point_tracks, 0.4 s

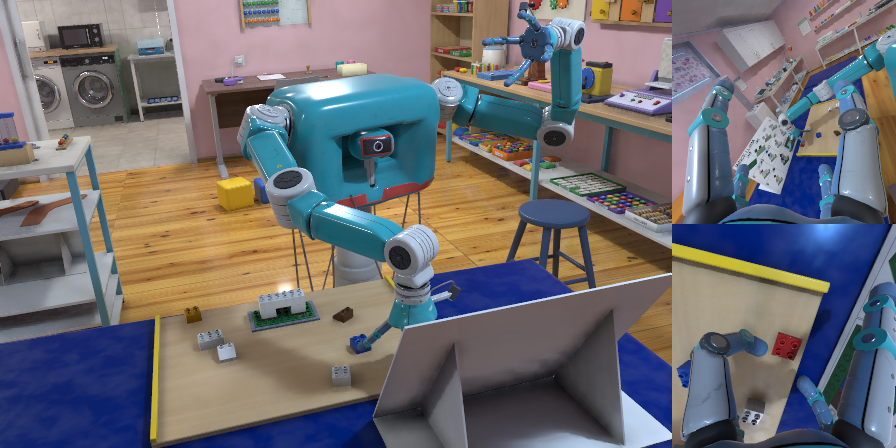R 137 238 1027, 7 92 39, -30 39 -87, 46, tips 0 -31 112, 97 0 108, 0 29 111, -95 0 109. L 386 -375 1251, -74 35 -57, -67 -43 60, 126, tips 0 73 123, 73 0 123, 0 -73 123, -73 0 123. Base. Camera 658, -6 -93 -37
0: (411.5, 298.5, 0.980)
1: (415.9, 346.5, 1.056)
2: (409.1, 368.8, 0.998)
3: (0.000, -0.031, 0.112)
4: (0.097, 0.000, 0.108)
5: (0.000, 0.029, 0.111)
6: (-0.095, 0.000, 0.109)
10: (543.5, 39.7, 1.320)
11: (485.8, 41.3, 1.296)
12: (544.1, 57.8, 1.207)
13: (0.000, 0.073, 0.123)
14: (0.073, 0.000, 0.123)
15: (0.000, -0.073, 0.123)
16: (-0.073, 0.000, 0.123)
base: (0.000, 0.000, 0.000)

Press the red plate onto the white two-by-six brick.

0: (413.0, 301.0, 0.979)
1: (417.5, 349.1, 1.054)
2: (410.6, 371.6, 0.996)
3: (0.000, -0.030, 0.112)
5: (0.000, 0.030, 0.111)
6: (-0.097, 0.000, 0.108)
10: (543.4, 39.8, 1.320)
11: (485.7, 41.3, 1.296)
12: (544.0, 57.8, 1.207)
